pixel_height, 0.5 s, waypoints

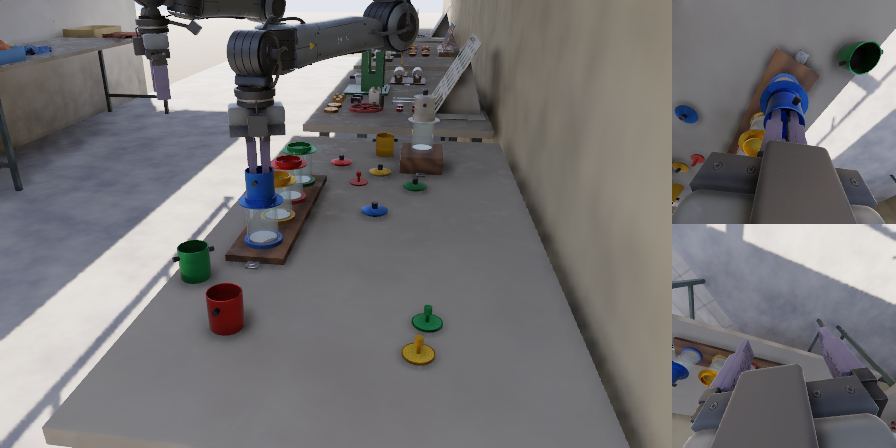R -393 228 1248, 0 100 0, -36 0 93, 94. L -138 319 938, -1 100 0, -98 -1 -18, 11. Base. Camera 469, 0 41 91, 100 0 0

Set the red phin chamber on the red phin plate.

R160089241 L259172150500500500515 B500500500
